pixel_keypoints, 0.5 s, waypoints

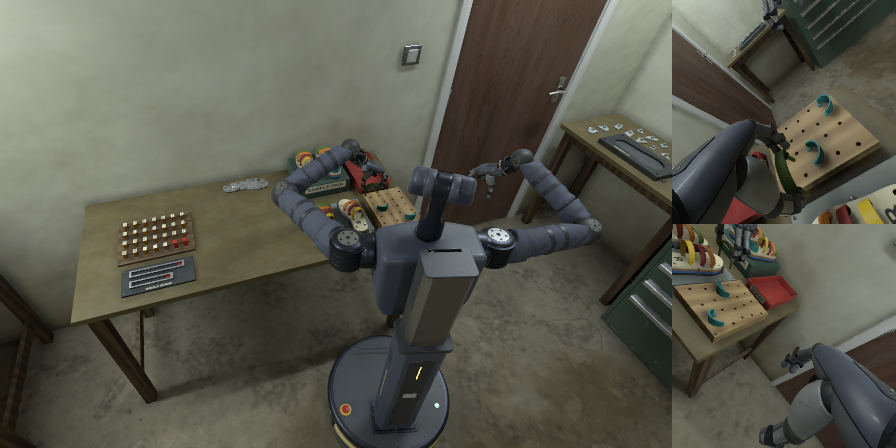R 561 -138 1562, -4 71 70, -62 -57 54, 82, tips 15 -2 124, 24 95 125, 6 95 125, -10 41 66, -21 39 59. L 150 -155 1626, -3 71 71, -94 22 -26, 61, tips 15 -9 125, 24 -84 125, 7 -85 125, -10 -42 57, -22 -41 52. Base. Camera 1143, 4 -71 -70

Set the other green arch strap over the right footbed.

R650409500650455502631437498t500500500i500500500m500500500r500500500l500500500 L513415518504452519519447516t501488499i498506499m500505499r500498499l500500500 B500500500
